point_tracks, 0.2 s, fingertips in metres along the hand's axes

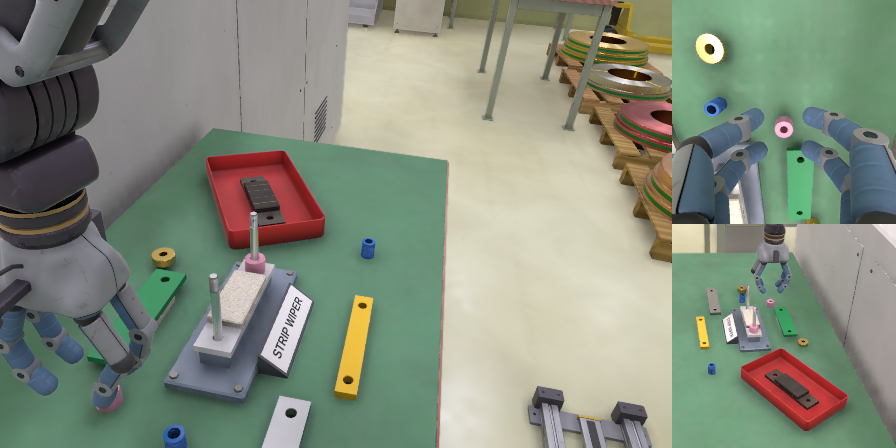R -219 128 461, -7 84 53, -98 -16 13, 35, tips 19 -26 147, 18 26 147, -18 25 147, -18 -25 147. Base. Camera 433, 6 -84 -54
0: (55.7, 258.4, 0.396)
1: (114.6, 374.9, 0.457)
2: (56.7, 362.7, 0.464)
3 thumb: (0.019, -0.026, 0.147)
4 index: (0.018, 0.026, 0.147)
5 middle: (-0.018, 0.025, 0.147)
6 ring: (-0.018, -0.025, 0.147)
base: (0.000, 0.000, 0.000)

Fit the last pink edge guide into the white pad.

0: (62.4, 278.7, 0.408)
1: (118.3, 389.6, 0.469)
2: (61.9, 377.3, 0.476)
3 thumb: (0.019, -0.026, 0.146)
4 index: (0.018, 0.025, 0.147)
